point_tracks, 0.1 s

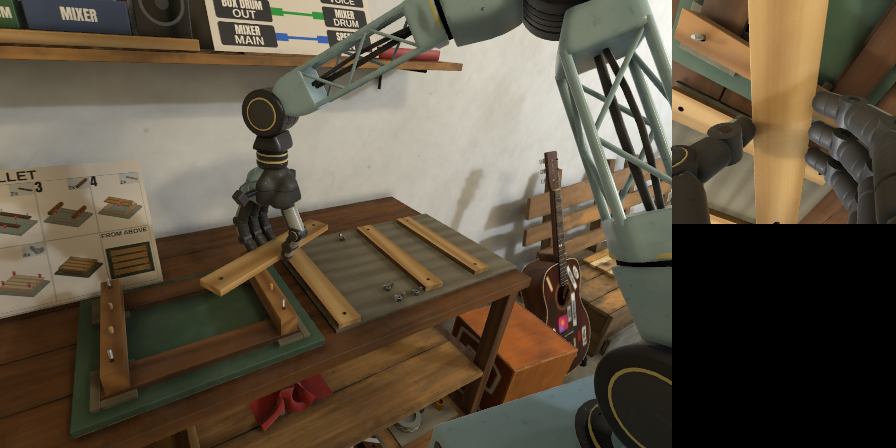R -135 42 779, -7 88 46, -84 -31 45, 49, tips 0 -39 175, 30 33 178, 0 33 178, -30 33 178. Base. Camera 546, 6 -89 -45
0: (271.6, 190.9, 0.723)
1: (284.3, 248.2, 0.763)
2: (260.0, 237.6, 0.794)
3: (0.000, -0.039, 0.175)
4: (0.030, 0.033, 0.178)
5: (0.000, 0.033, 0.178)
6: (-0.030, 0.033, 0.178)
base: (0.000, 0.000, 0.000)

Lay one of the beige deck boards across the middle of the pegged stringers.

0: (246.2, 199.6, 0.686)
1: (256.3, 258.7, 0.727)
2: (240.5, 247.8, 0.757)
3: (0.000, -0.007, 0.165)
4: (0.030, 0.016, 0.173)
5: (0.000, 0.015, 0.173)
6: (-0.030, 0.017, 0.174)
